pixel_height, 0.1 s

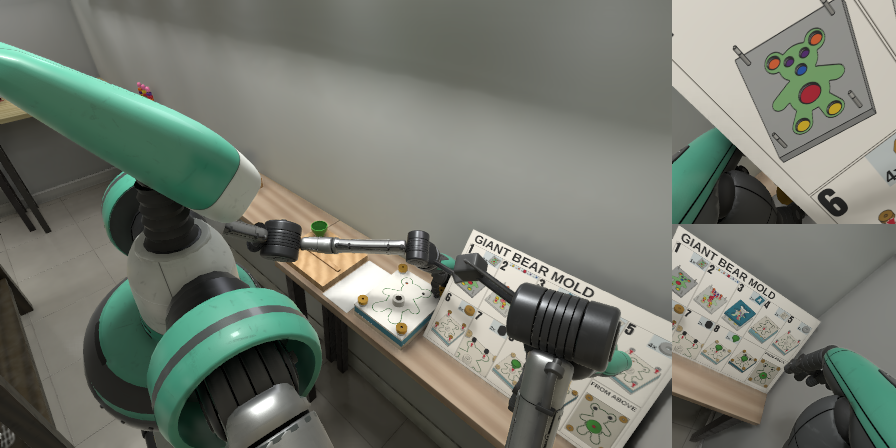R 249 441 259, 0 100 0, 83 0 55, 96, tips 15 -12 123, 21 106 124, 4 106 125, -13 107 122, -28 104 102. L 256 743 686, 0 100 0, -78 0 -62, 22, tips 16 -28 124, 24 -65 125, 7 -65 126, -10 -40 66, -22 -39 59. Base. Camera 810, -2 60 80, 100 3 0

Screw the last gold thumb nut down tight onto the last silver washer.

R545375369 L440289067500500500483t501483495i499508498m499508496r500500498l500500498 B500500500
